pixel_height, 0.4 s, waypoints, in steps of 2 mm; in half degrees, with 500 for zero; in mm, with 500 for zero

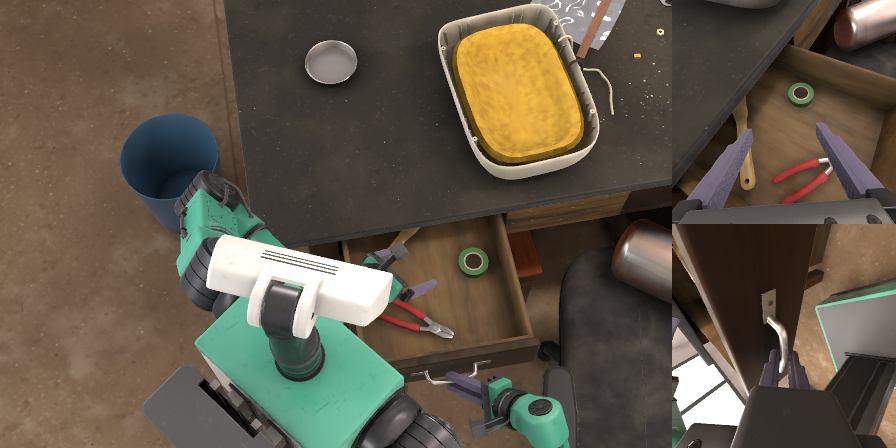R 113 1667 449, -60 64 48, 10 66 -74, 10. L 44 1593 648, 50 74 46, 68 0 -74, 80. Camera 2354, -6 90 42, 100 6 0

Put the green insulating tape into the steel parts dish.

R453382343499499499490 L464259356510499489500
